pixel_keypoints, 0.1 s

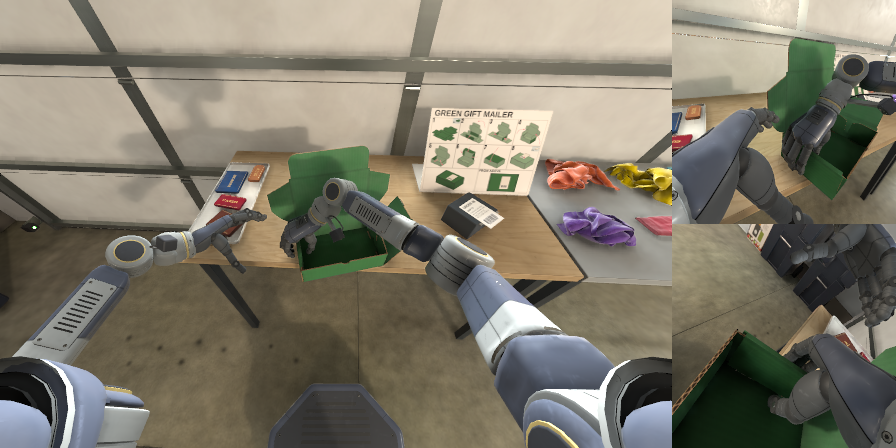R -107 83 703, -5 66 75, -98 12 -17, 33, tips 15 22 124, 21 71 126, 3 71 125, -12 71 122, -28 73 109. L -206 47 592, 74 42 52, -20 88 -43, 96, tips 15 25 115, 21 -119 117, 4 -119 118, -12 -120 114, -28 -115 94. Base. Head 0 49. Camera 1401, 0 -66 -75

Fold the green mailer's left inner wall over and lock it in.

R460491467473530473452535470t500500500i500499500m500500500r500500500l500500500 L370496500t500500500i500501499m500500500r500500500l500500500 B500500500 E500500
